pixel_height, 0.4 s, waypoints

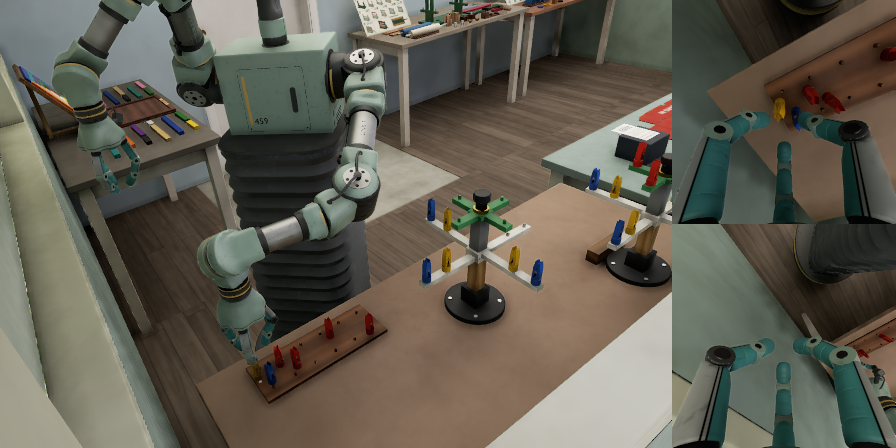R -534 466 948, 0 100 0, 84 0 -54, 26, tips 0 -21 146, 18 10 146, -19 10 147. L -246 730 679, 1 100 0, 79 -1 62, 38, tips 0 27 146, 23 -14 147, -23 -13 146. Base. Camera 829, -6 55 83, 99 10 0

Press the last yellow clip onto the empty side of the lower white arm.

R118181363500500500499t500500500i500500500m500500500 L249349091499497500500t500500500i500501500m500500500 B500500500
